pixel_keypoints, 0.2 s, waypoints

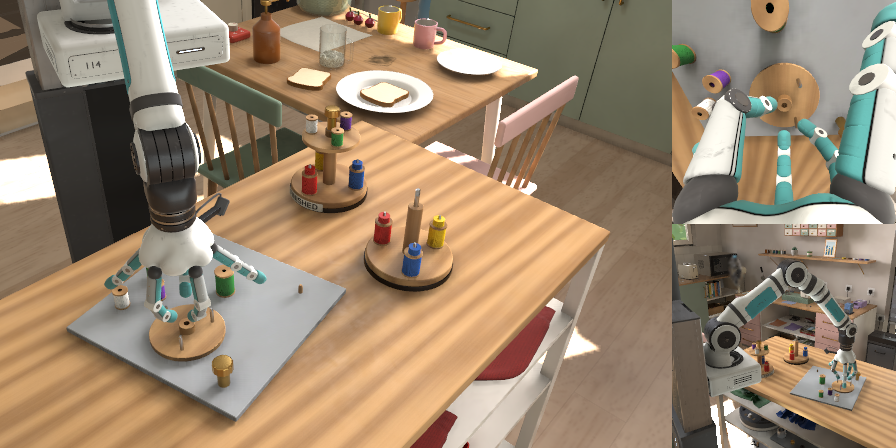R -224 115 976, -5 81 59, 9 59 -80, 37, tips 0 -27 146, 112 -36 130, 16 21 147, -16 22 146, -108 -35 133. Base. Camera 754, 5 -81 -59

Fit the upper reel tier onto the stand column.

R342530508351604509347647506t500500500i501500499m500500500r500500500l494498494 B499499500
